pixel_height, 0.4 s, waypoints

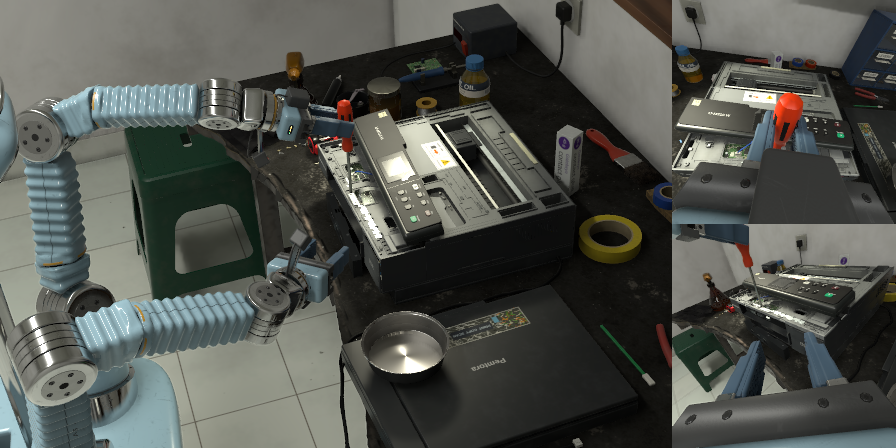R -96 1134 1375, 41 24 88, 91 0 -42, 48. L -60 1027 1595, 91 37 20, 21 2 -98, 24. Camera 1298, -4 62 79, 100 7 0

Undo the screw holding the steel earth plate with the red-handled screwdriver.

R326252164 L343126265498445501476
